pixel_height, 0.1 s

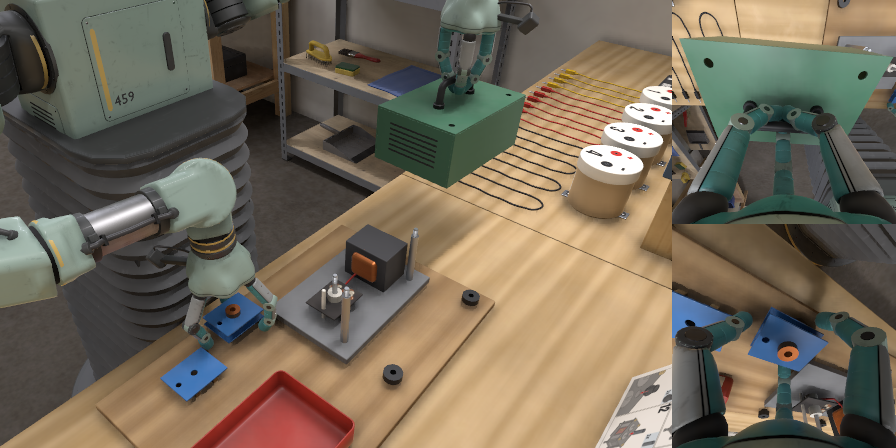R -141 599 560, 5 100 6, 63 -8 78, 79, tips 0 -48 147, 41 24 147, -41 24 147. L 206 338 832, 0 100 0, -16 0 -99, 0, tips 0 4 146, 5 -5 146, -5 -4 147. Base. Camera 632, 1 60 80, 100 -2 0

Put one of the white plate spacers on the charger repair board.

R230316039500500500501t500499500i500500500m499500500 L458083296500500500548t500470477i466521464m536522462 B500500500
